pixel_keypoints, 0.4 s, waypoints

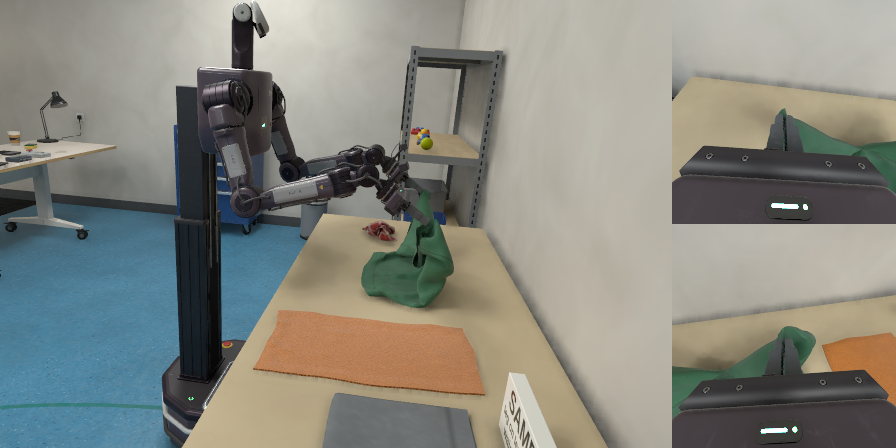R 253 -10 1317, 79 62 1, -20 27 -94, 2. L 311 -130 1716, 80 60 6, -12 26 -96, 3. Base. Camera 1417, 6 -95 -29

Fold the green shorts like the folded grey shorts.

R566479507598517508598521508 L567436505591467503591464509 B500500500
